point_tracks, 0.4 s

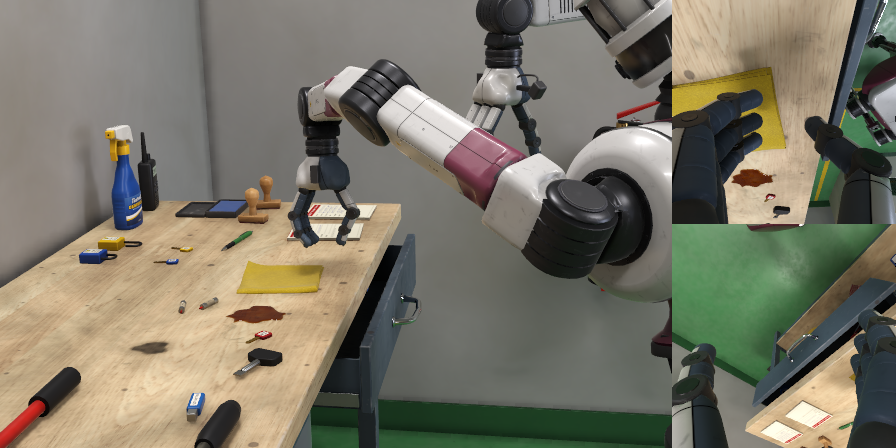R 277 -116 1577, 4 96 27, -83 18 -53, 126, tips 0 -75 145, 23 74 147, 0 74 147, -23 74 147. L -19 22 1709, 4 99 12, 96 0 -29, 39, tips 0 29 145, 23 -28 147, 0 -28 147, -23 -28 147. Camera 1451, -4 -96 -27
0: (502.3, 81.4, 1.545)
1: (533.0, 147.7, 1.616)
2: (468.4, 159.9, 1.539)
3: (0.000, -0.075, 0.145)
4: (0.023, 0.074, 0.147)
5: (0.000, 0.074, 0.147)
6: (-0.023, 0.074, 0.147)
10: (322.0, 168.8, 1.695)
11: (340.4, 235.3, 1.701)
12: (309.1, 235.2, 1.718)
13: (0.000, 0.029, 0.145)
14: (0.023, -0.028, 0.147)
15: (0.000, -0.028, 0.147)
16: (-0.023, -0.028, 0.147)

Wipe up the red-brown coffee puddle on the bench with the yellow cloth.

0: (502.8, 81.0, 1.544)
1: (533.4, 147.3, 1.615)
2: (468.8, 159.6, 1.538)
10: (292.3, 157.9, 1.686)
11: (310.6, 223.2, 1.714)
12: (278.3, 222.7, 1.722)
